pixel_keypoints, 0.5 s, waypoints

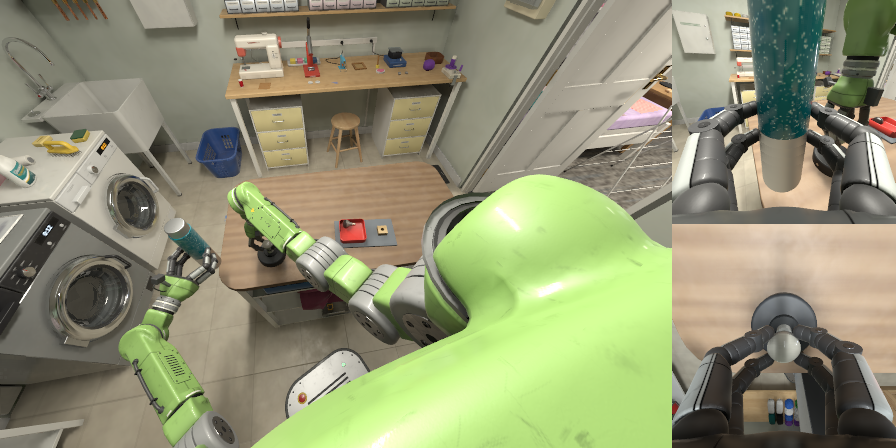R -259 74 845, -1 58 81, 98 -15 11, 20, tips 19 -18 146, 18 18 147, -18 19 147, -18 -20 146. L -425 89 701, 19 -80 58, 98 16 -11, 50, tips 19 33 146, 18 -34 146, -18 -34 146, -18 32 146. Base. Head -34 54. Camera 823, 0 -58 -81

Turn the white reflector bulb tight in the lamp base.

R422501502428527507433529496t500525487i500464480m500463480r500537481 L341596499372543500356538497t500473491i499540484m499541484r499459482 B500500500
